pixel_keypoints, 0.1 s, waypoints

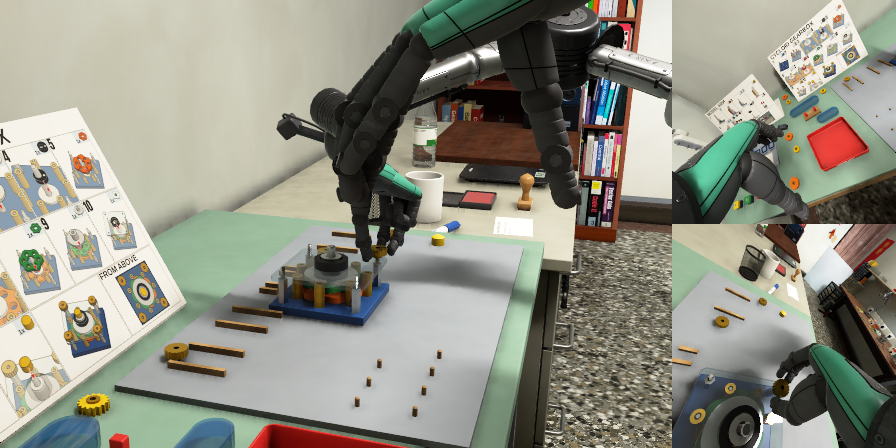R 57 32 1061, -1 96 28, 62 -22 75, 28, tips 15 25 124, 23 68 125, 5 68 125, -10 42 57, -22 42 52. L 72 -25 446, -1 96 28, 98 7 -21, 96, tips 15 12 123, 21 -106 124, 4 -106 125, -13 -107 122, -28 -104 102. Base. Camera 408, 1 -96 -28

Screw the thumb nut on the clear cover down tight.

R543405501539539498543526503t500499500m501501500r500499506l500499503 L636123500 B499500500
